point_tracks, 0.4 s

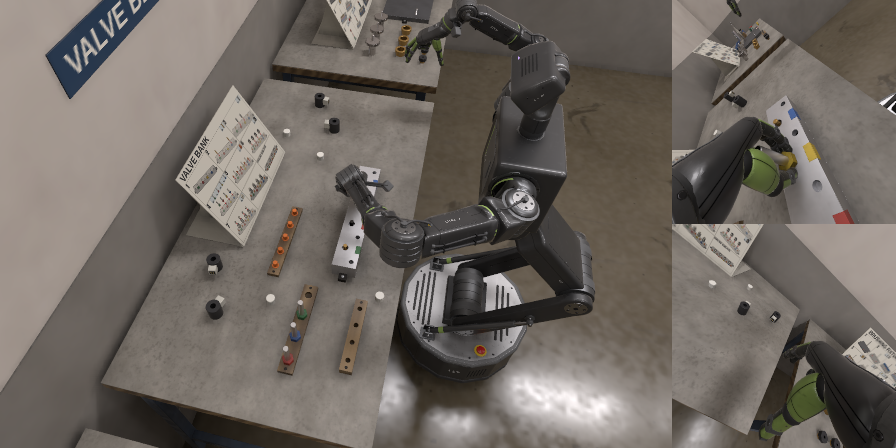R 310 -572 1683, 1 60 80, -97 -18 15, 96, tips 15 -12 123, 23 106 124, 6 106 125, -10 40 66, -21 39 60. L 70 -79 1501, -1 61 79, -18 78 -60, 21, tips 17 -28 124, 24 -63 125, 7 -65 125, -10 -43 56, -22 -42 51. Base. Camera 1212, -1 -61 -80
0: (428.5, 27.7, 1.587)
1: (440.3, 61.7, 1.674)
2: (407.2, 57.4, 1.692)
3: (0.015, -0.012, 0.123)
4: (0.023, 0.106, 0.124)
5: (0.006, 0.106, 0.125)
6: (-0.010, 0.040, 0.066)
7: (-0.021, 0.039, 0.060)
10: (359.3, 170.7, 1.406)
11: (356.3, 202.4, 1.488)
12: (358.4, 192.7, 1.513)
13: (0.017, -0.028, 0.124)
14: (0.024, -0.063, 0.125)
15: (0.007, -0.065, 0.125)
16: (-0.010, -0.043, 0.056)
17: (-0.022, -0.042, 0.051)
base: (0.000, 0.000, 0.000)

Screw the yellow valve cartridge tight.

0: (428.3, 27.8, 1.588)
1: (440.2, 61.7, 1.674)
2: (407.0, 57.5, 1.692)
5: (0.005, 0.106, 0.125)
10: (358.1, 170.7, 1.405)
11: (353.1, 199.0, 1.496)
12: (360.0, 195.6, 1.505)
13: (0.013, -0.044, 0.119)
14: (0.023, -0.058, 0.123)
15: (0.006, -0.057, 0.123)
17: (-0.021, -0.041, 0.051)
